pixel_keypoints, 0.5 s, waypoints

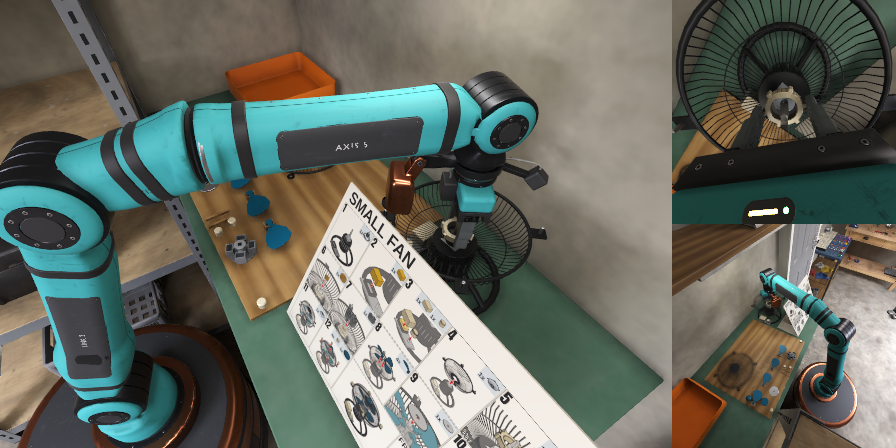R 215 5 641, 5 67 74, -9 75 -66, 58. Base. Camera 637, -5 -67 -74

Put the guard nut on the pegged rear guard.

R634435518617490510621533521 B500500500
